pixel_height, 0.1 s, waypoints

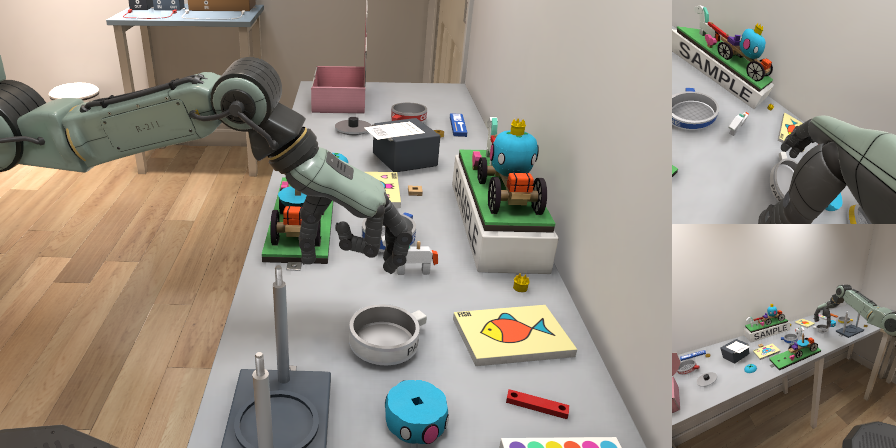R 21 448 710, 0 100 1, 100 0 -7, 92, tips 19 0 149, 31 112 150, 8 112 150, -13 49 80. Base. Camera 558, 0 49 87, 100 0 0

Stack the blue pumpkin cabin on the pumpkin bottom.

R370290102498520499499t500501500i500500500m500500500r500500499 B500500500
